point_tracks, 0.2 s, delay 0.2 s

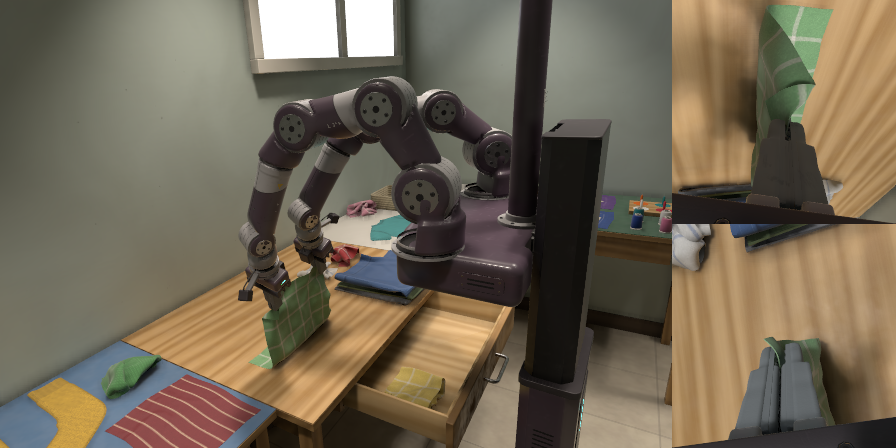R -46 124 1271, 15 66 73, 84 31 -45, 6. L -151 196 1108, 8 74 67, -83 -32 46, 2. Base. Camera 1485, -7 -94 -32
0: (310.8, 239.7, 1.183)
1: (315.1, 264.9, 1.276)
2: (322.6, 268.0, 1.265)
10: (265.1, 269.6, 1.028)
11: (270.9, 300.2, 1.113)
12: (277.6, 303.8, 1.103)
base: (0.000, 0.000, 0.000)

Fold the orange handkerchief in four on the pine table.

0: (310.8, 239.7, 1.183)
1: (315.8, 265.1, 1.275)
2: (321.8, 267.7, 1.266)
10: (265.1, 269.6, 1.028)
11: (271.1, 300.4, 1.113)
12: (277.3, 303.6, 1.104)
